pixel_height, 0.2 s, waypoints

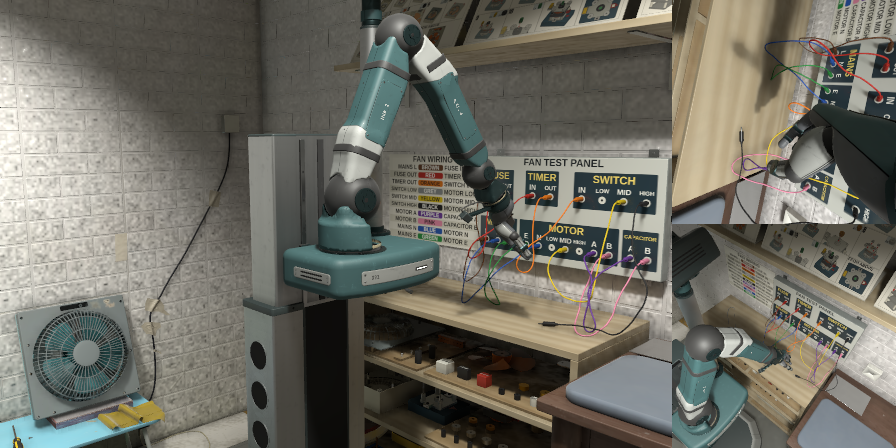R 450 271 1418, 56 76 -34, 19 28 94, 13, tips 15 27 124, 15 66 125, 7 44 75. Base. Camera 457, 0 14 99, 100 1 0

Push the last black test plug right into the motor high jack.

R518260167511513507499t500500500i500500500m500500500 B500500500
